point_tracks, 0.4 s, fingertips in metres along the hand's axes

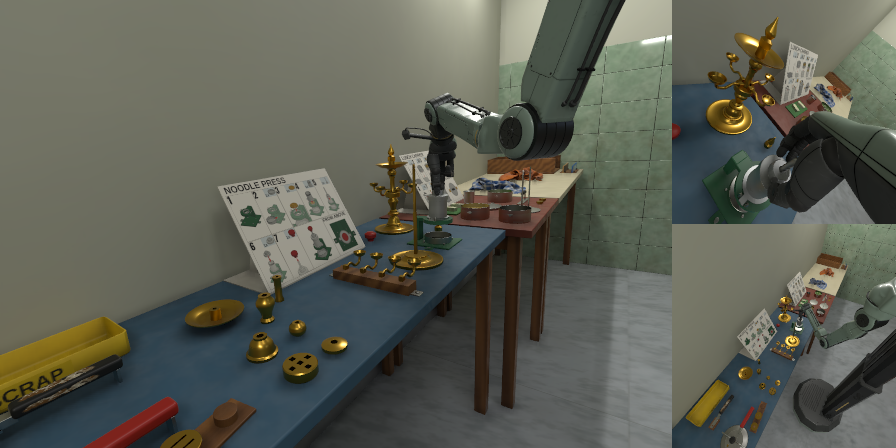R 323 -115 1121, 8 97 23, 32 -24 92, 42, tips 19 25 149, 31 86 150, 8 87 150, -13 48 80. Base. Camera 357, -8 -97 -23
0: (435.8, 148.4, 1.093)
1: (436.0, 188.3, 1.092)
2: (437.1, 185.4, 1.149)
3 thumb: (0.019, 0.025, 0.149)
4 index: (0.031, 0.086, 0.150)
5 middle: (0.008, 0.087, 0.150)
6 ring: (-0.013, 0.048, 0.080)
base: (0.000, 0.000, 0.000)

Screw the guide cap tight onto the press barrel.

0: (435.9, 148.3, 1.093)
1: (441.1, 187.9, 1.091)
2: (432.0, 185.6, 1.151)
3 thumb: (0.019, 0.024, 0.149)
5 middle: (0.008, 0.088, 0.150)
